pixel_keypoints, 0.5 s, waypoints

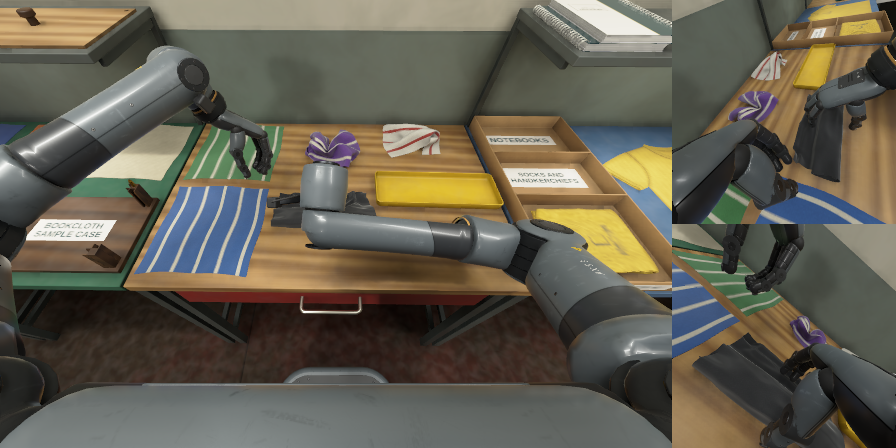R -39 -34 620, 0 57 82, -3 -82 57, 75, tips 17 1 124, 28 92 125, 6 92 125, -17 93 121. L -188 -125 588, 0 85 52, -71 37 -60, 21, tips 17 -28 124, 25 -66 125, 6 -66 125, -14 -66 121. Base. Head 0 55. Camera 1306, 0 -57 -82

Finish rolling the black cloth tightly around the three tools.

R480430519483508513483459518t500500500i500500500m500500500r500500500 L407335502408422497427414504t500500500i500500500m500500500r500501500 B500500500
